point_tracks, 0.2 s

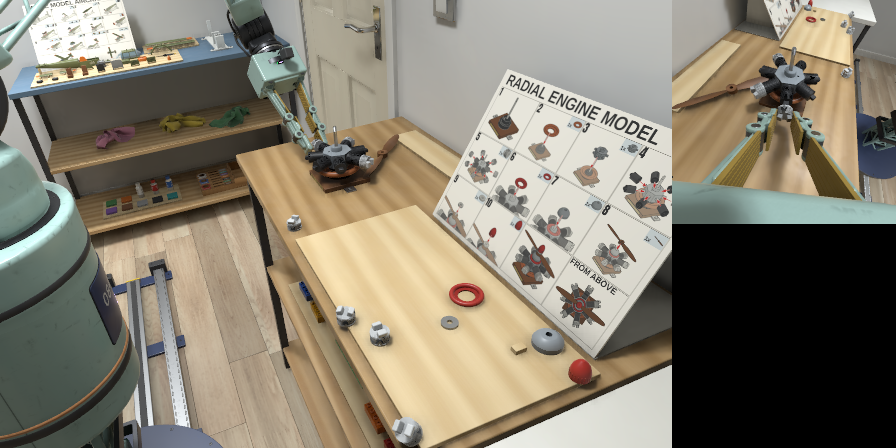R -56 -201 1254, 45 88 -16, -84 36 -42, 28. Camera 1353, -9 -84 -53
0: (290.2, 98.7, 1.273)
1: (320.4, 137.3, 1.264)
2: (303.4, 143.0, 1.244)

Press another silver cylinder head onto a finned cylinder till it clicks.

0: (291.3, 99.4, 1.268)
1: (321.3, 138.2, 1.258)
2: (305.0, 143.7, 1.239)
